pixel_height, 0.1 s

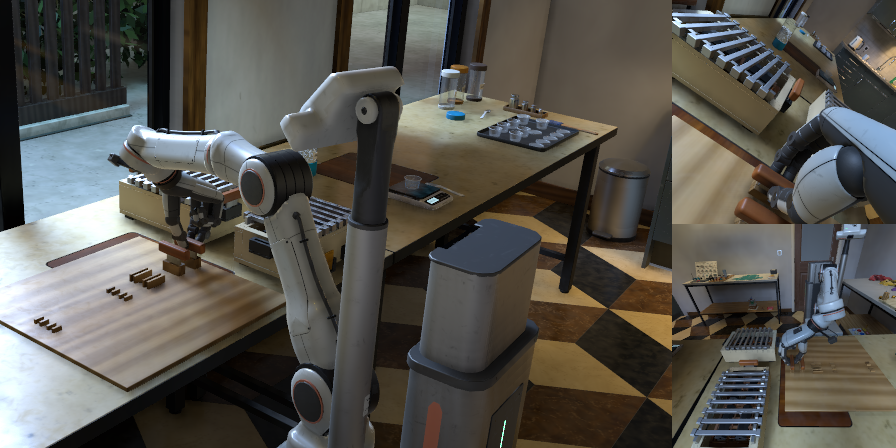R -266 794 1805, 4 100 5, 58 -7 81, 12, tips 21 49 176, 34 82 178, 10 82 178, -14 57 87, -30 56 78. Base. Camera 867, 3 38 93, 100 -8 0

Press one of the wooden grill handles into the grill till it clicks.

R189238073500500500489t504535485i497483493m498483492r500501496l500501497 B500500500
